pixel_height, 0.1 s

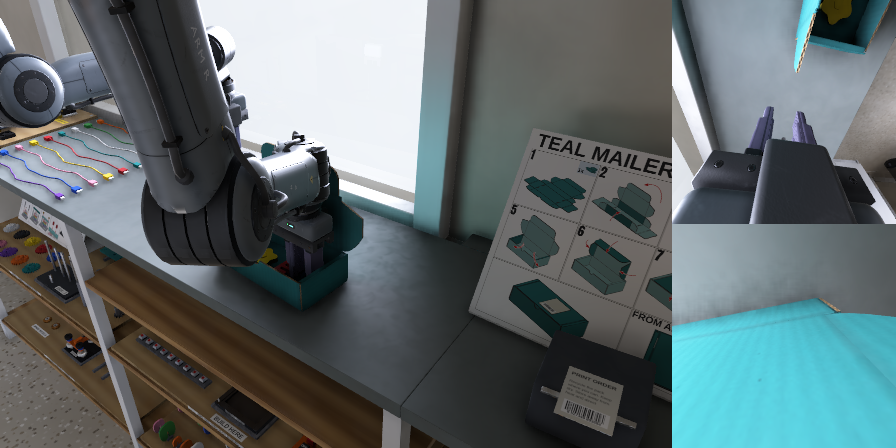R -63 545 739, 1 100 0, 74 -1 -68, 31. L -223 425 956, 0 100 0, -67 0 -74, 30. Base. Camera 565, -1 52 86, 100 2 0

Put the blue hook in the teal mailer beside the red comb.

R305273018500500500514 L225158140
